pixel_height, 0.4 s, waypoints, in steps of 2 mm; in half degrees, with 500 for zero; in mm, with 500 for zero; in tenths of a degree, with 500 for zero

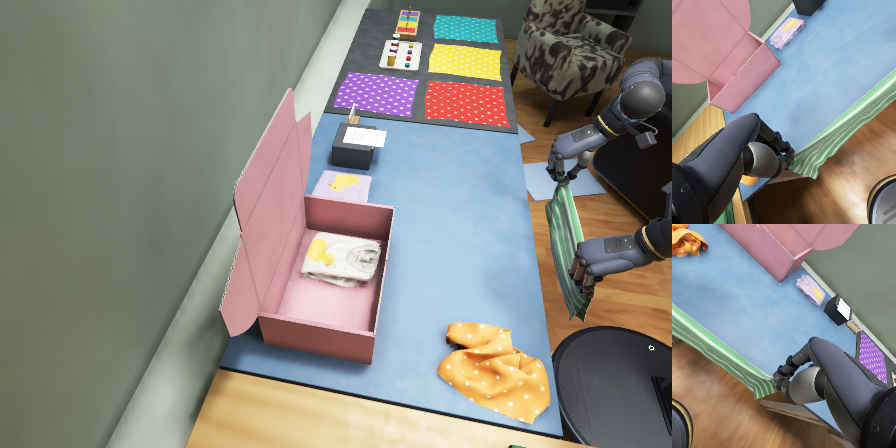R 532 658 747, 13 99 -2, -99 13 11, 0, tips 17 41 123, 22 52 126, 8 50 125, -13 47 122, -27 48 109. L 474 658 461, 12 99 -5, 93 -13 -33, 0, tips 15 -41 125, 22 -52 126, 2 -47 124, -13 -47 122, -28 -49 109. Base. Camera 1588, 0 73 68, 100 1 0

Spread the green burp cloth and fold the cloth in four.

R554192443500500496500t503535480i496475488m497490494r500500500l500500500 L575292443499500497500t505461477i497525488m502508496r500500500l500499500 B500500500
